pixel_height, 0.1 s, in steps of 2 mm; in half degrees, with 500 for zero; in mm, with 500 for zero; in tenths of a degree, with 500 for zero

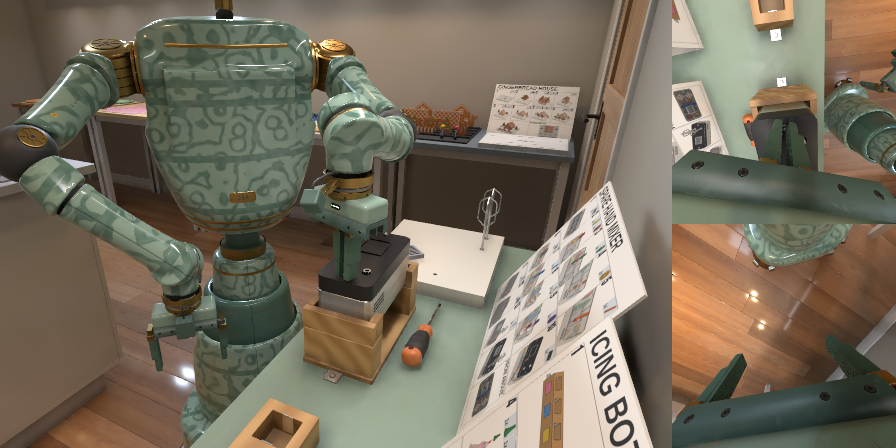R -281 566 679, 0 100 0, 96 0 29, 110. L 16 310 569, -1 100 0, -69 -1 72, 8. Base. Camera 1283, 0 38 92, 100 0 0

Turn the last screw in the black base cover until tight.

R191356359 L344268487500500500515 B500500500
